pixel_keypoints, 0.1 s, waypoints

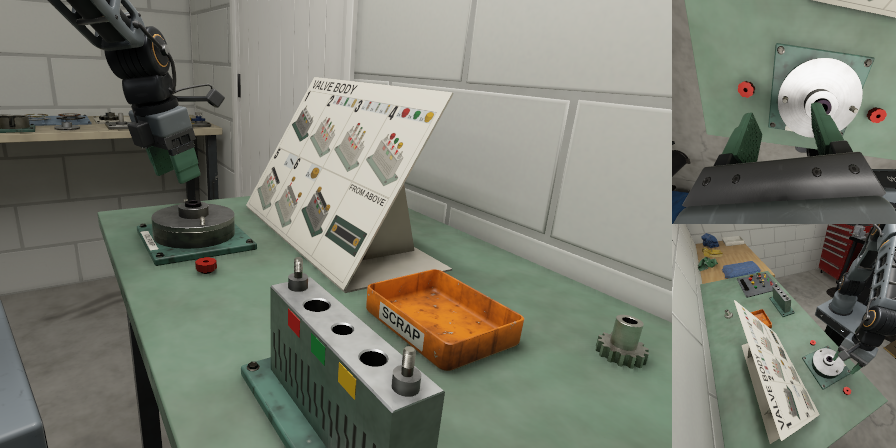R -271 -93 797, 13 86 49, 75 24 -62, 62. Camera 297, 4 -94 -33

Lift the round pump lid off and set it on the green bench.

R312319431334416452361429448
